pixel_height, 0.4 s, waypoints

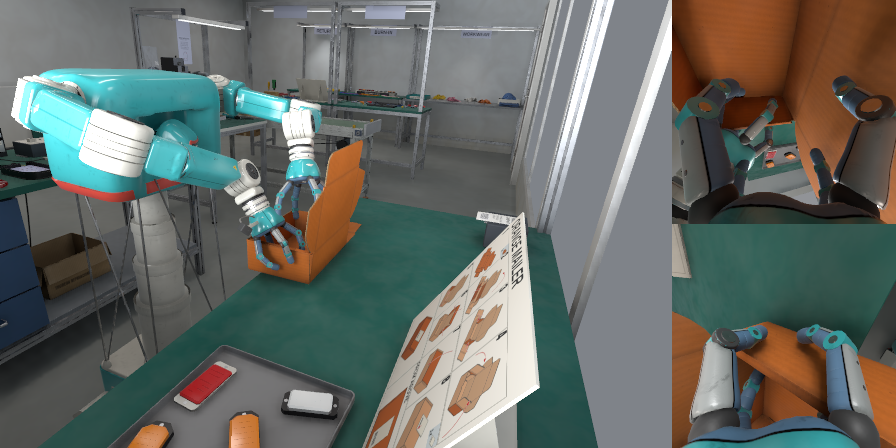R -97 428 832, 51 82 -24, -36 46 81, 67, tips 0 -33 124, 28 0 123, 0 47 123, -41 0 123. L -53 333 892, 14 90 -41, 87 8 48, 126, tips 0 69 119, 65 0 121, 0 -73 120, -56 0 124. Base. Camera 475, 2 37 93, 100 -5 0

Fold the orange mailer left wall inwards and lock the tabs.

R286231108526509543534t500482500i522500500m500516500r485500500 L312198136508501487474t500489504i492500502m500518503r499500500 B500500500
